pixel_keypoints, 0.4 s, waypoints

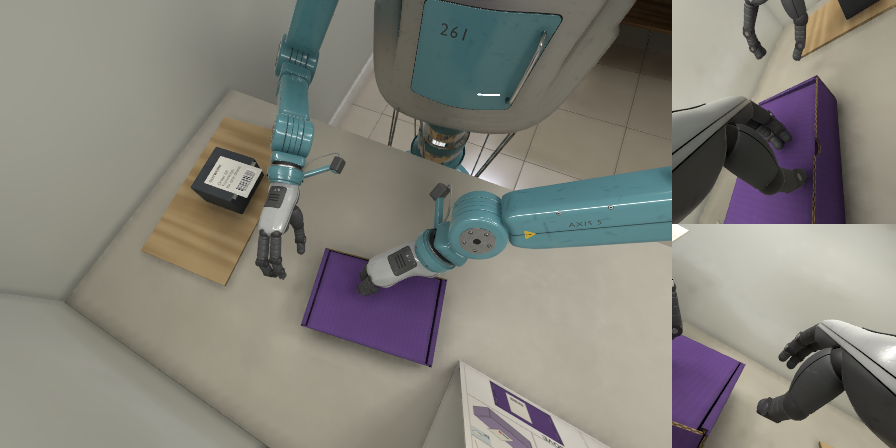R -84 65 554, 13 85 51, -42 51 -75, 57, tips 16 11 124, 21 83 125, 4 83 125. L 94 102 563, 8 42 90, 95 -31 6, 40, tips 15 -19 124, 21 -74 125, 4 -74 125. Base. Camera 657, -10 -37 -93

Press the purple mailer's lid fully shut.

R442458504463530501442563509t499504500i500495500m500496500 L555546478563572482536586483t501499501i500500500m500499500 B500500500
